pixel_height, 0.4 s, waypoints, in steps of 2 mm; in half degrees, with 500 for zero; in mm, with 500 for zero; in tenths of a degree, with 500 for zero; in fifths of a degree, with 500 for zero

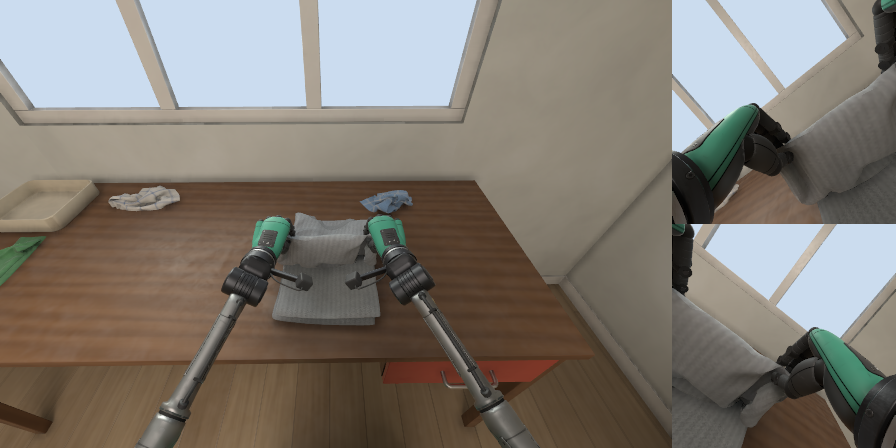R 85 489 497, -12 74 66, -14 -67 73, 2, tips 19 32 124, 22 50 126, 2 48 126, -12 48 122, -28 49 109. L -116 488 494, 10 73 67, -12 68 -72, 3, tips 12 -30 124, 21 -48 125, 2 -49 126, -13 -48 122, -28 -49 110. Base. Head 0 42. Camera 1482, 0 67 74, 100 0 0

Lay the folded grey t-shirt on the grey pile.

R369282452493500498498t500527489i497481491m503490495r500500500l500500500 L289283453492500501497t506472489i498516492m503509495r500501499l500499500 B500500500
